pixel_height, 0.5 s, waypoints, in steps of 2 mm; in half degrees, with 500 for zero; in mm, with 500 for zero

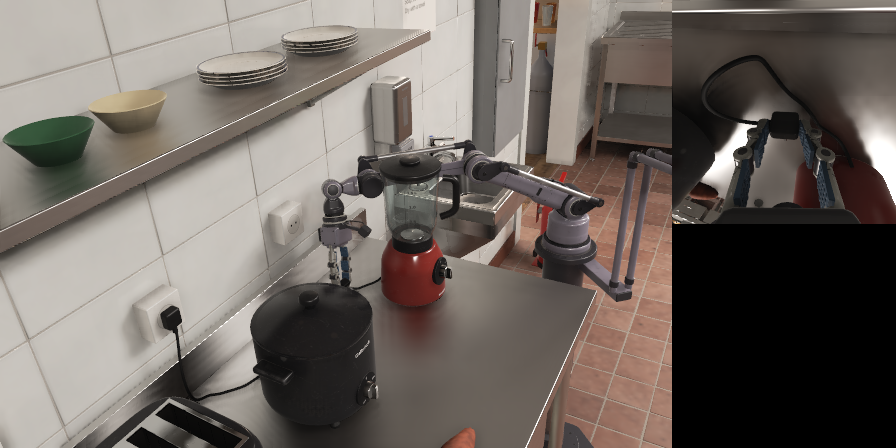R -61 861 1327, 2 95 -30, 52 25 82, 40. Camera 1820, -4 47 88, 100 9 0

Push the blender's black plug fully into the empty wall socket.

R338260500488469520491
